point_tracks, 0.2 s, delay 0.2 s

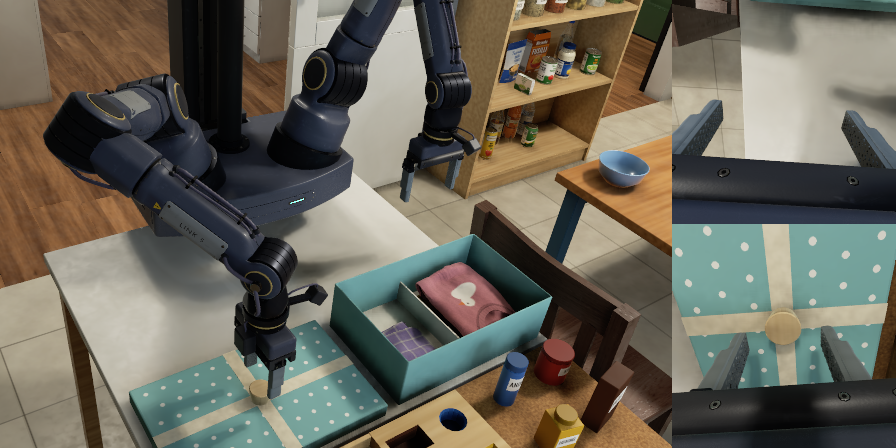R -119 242 1118, -10 81 58, 56 53 -63, 66. L 192 -74 1452, -10 81 58, -84 25 -48, 110. Base. Camera 945, 10 -81 -58
0: (264.5, 319.4, 1.048)
1: (248.4, 356.1, 1.146)
2: (274.7, 391.6, 1.091)
10: (437.3, 137.2, 1.383)
11: (402.3, 194.7, 1.421)
12: (450.4, 180.9, 1.484)
base: (0.000, 0.000, 0.000)

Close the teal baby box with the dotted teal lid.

0: (263.2, 334.7, 1.066)
1: (248.6, 371.2, 1.160)
2: (271.8, 403.2, 1.111)
10: (437.3, 137.2, 1.382)
11: (402.3, 194.7, 1.421)
12: (450.5, 180.9, 1.483)
